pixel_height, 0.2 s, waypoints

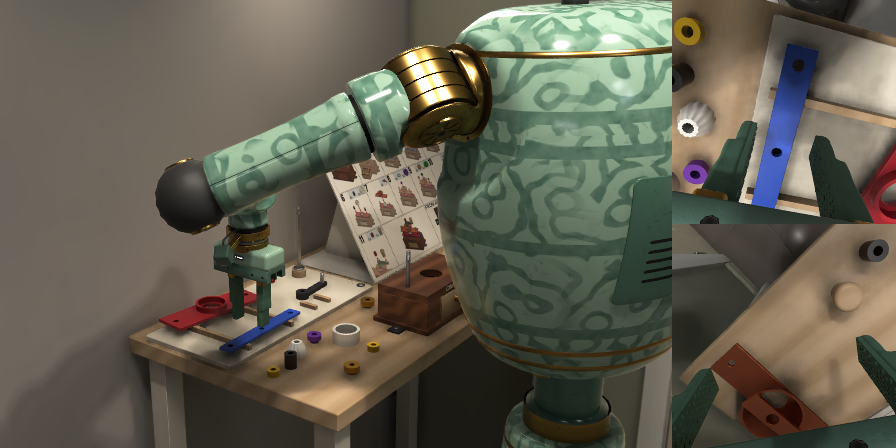R 391 586 1800, 0 100 1, -92 0 -40, 106. L -140 639 1420, 0 100 0, -82 0 57, 42. Base. Camera 697, 0 32 95, 100 0 0

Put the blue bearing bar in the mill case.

R532210111 L250322044 B500500500
